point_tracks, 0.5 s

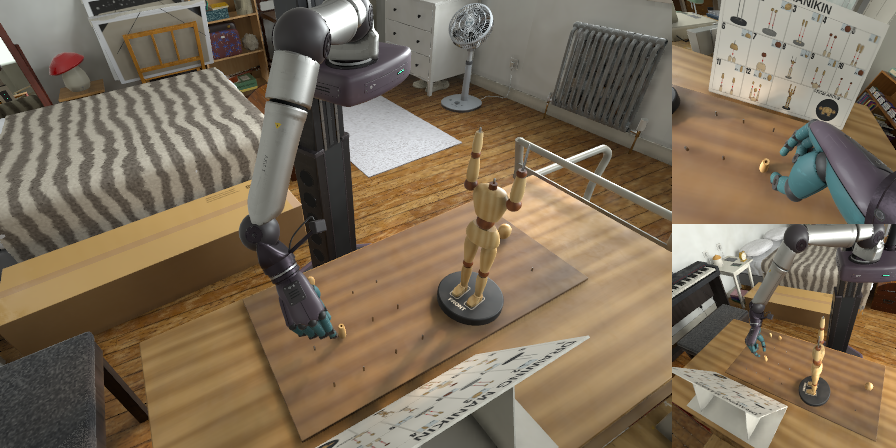R -13 204 784, 41 63 66, 30 59 -75, 15, tips 15 25 124, 16 69 125, 6 43 74, -10 40 66, -22 39 60. Base. Camera 721, -8 -76 -64
0: (300.8, 293.6, 0.705)
1: (326.0, 317.1, 0.798)
2: (331.0, 330.8, 0.771)
3: (0.015, 0.025, 0.124)
4: (0.016, 0.069, 0.125)
5: (0.006, 0.043, 0.074)
6: (-0.010, 0.040, 0.066)
7: (-0.022, 0.039, 0.060)
base: (0.000, 0.000, 0.000)

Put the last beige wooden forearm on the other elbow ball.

0: (313.1, 301.4, 0.729)
1: (336.1, 323.2, 0.821)
2: (341.4, 336.9, 0.795)
3: (0.016, 0.026, 0.124)
4: (0.015, 0.068, 0.125)
7: (-0.021, 0.039, 0.060)
